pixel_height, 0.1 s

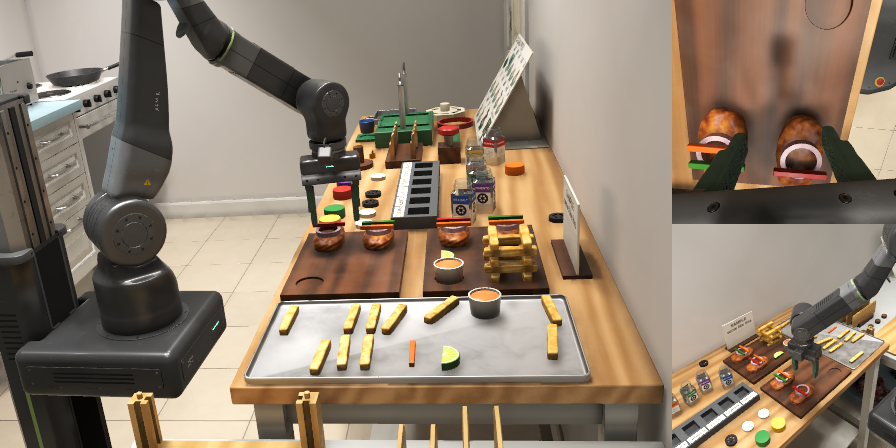R -48 485 1384, 0 100 0, -100 0 -4, 70. Base. Camera 580, -3 34 94, 100 9 0

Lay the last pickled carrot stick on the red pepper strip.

R341221098499482500500 B500500500
